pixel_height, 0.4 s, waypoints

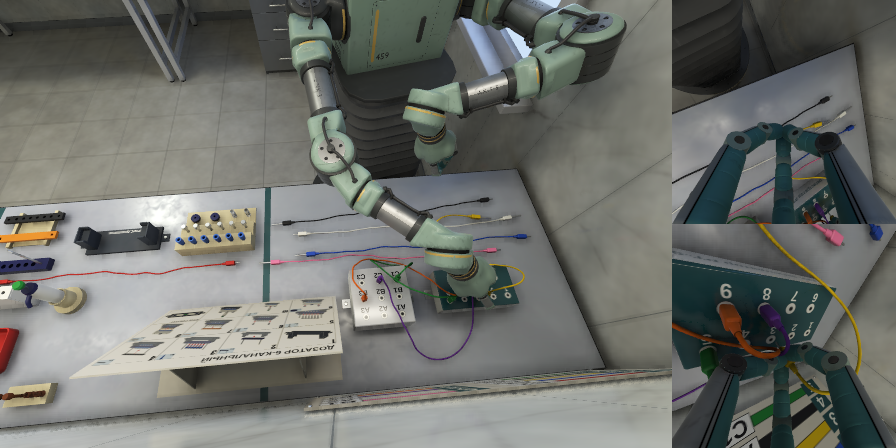R 339 691 171, 59 79 -14, 77 -61 -19, 2, tips 0 -5 141, 11 2 144, -11 2 144. L 272 638 496, 40 91 11, 87 -42 24, 0, tips 0 5 146, 7 -5 147, -7 -5 147. Base. Camera 777, 0 89 45, 100 0 0

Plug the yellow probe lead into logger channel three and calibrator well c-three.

R481293081500500500508t500511493i476490483m524490483 L439165138t500497499i495502497m504502498 B500500500
